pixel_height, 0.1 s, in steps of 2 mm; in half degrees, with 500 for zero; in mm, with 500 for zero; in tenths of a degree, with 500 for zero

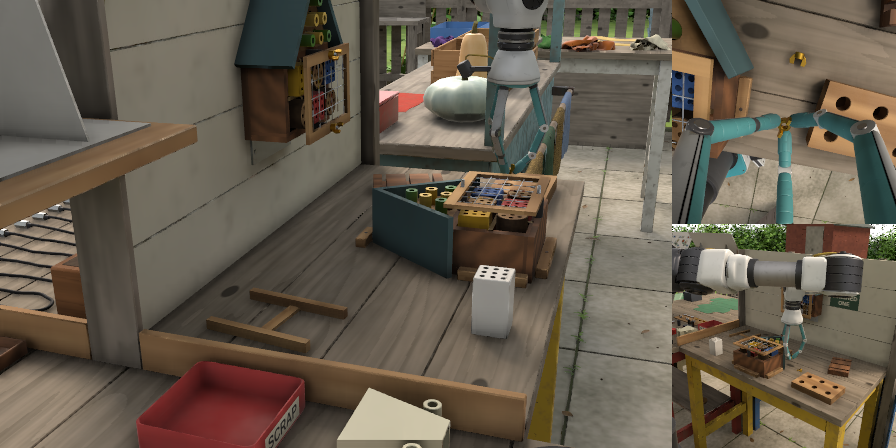R 292 360 1287, 0 100 0, 62 1 78, 9, tips 0 -11 199, 10 7 199, -9 6 199. Base. Camera 1310, -1 34 94, 100 2 0

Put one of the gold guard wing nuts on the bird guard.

R502142500500447500491t500511496i490491496m509493496 B500500500
